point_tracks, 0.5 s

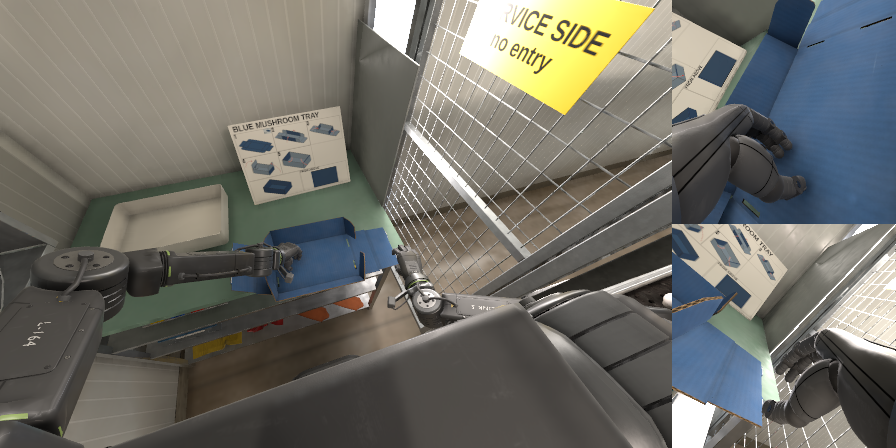R 190 114 706, -5 7 100, -8 -99 6, 29, tips 13 18 104, 18 61 105, 3 60 105, -11 61 102, -23 63 92. L -141 131 752, 0 59 81, -43 73 -53, 30, tips 13 -18 105, 17 -62 106, 4 -60 106, -11 -61 102, -23 -63 92. Base. Camera 702, 0 -58 -81
0: (409.9, 263.4, 0.586)
1: (396.1, 267.0, 0.704)
2: (394.6, 251.3, 0.707)
3: (0.013, 0.018, 0.104)
4: (0.018, 0.061, 0.105)
5: (0.003, 0.060, 0.105)
6: (-0.011, 0.061, 0.102)
7: (-0.023, 0.063, 0.092)
10: (286.9, 243.5, 0.656)
11: (289.1, 268.2, 0.739)
12: (297.0, 255.9, 0.766)
13: (0.013, -0.018, 0.105)
14: (0.017, -0.062, 0.106)
15: (0.004, -0.060, 0.106)
16: (-0.011, -0.061, 0.102)
17: (-0.023, -0.063, 0.092)
base: (0.000, 0.000, 0.000)

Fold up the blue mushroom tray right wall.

0: (409.2, 272.6, 0.633)
1: (396.0, 271.5, 0.756)
2: (395.1, 252.4, 0.750)
3: (0.013, 0.010, 0.104)
4: (0.018, 0.068, 0.105)
5: (0.003, 0.069, 0.105)
6: (-0.011, 0.068, 0.102)
7: (-0.023, 0.071, 0.092)
10: (287.5, 245.2, 0.663)
11: (288.9, 270.3, 0.744)
12: (297.1, 257.6, 0.773)
14: (0.019, -0.065, 0.106)
15: (0.004, -0.061, 0.106)
